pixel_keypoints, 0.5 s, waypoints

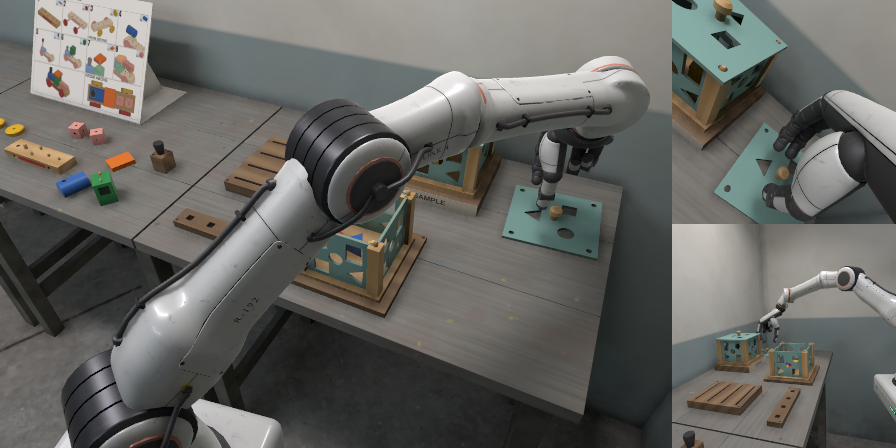R 386 -67 975, 1 75 66, 30 -63 71, 48, tips 21 32 177, 34 101 178, 9 101 178, -14 57 94, -30 55 84. Base. Camera 711, -3 -74 -67

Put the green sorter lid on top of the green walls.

R742371529724469526724434528t500500500i500500500m500500500r500500499l500500500 B500500500
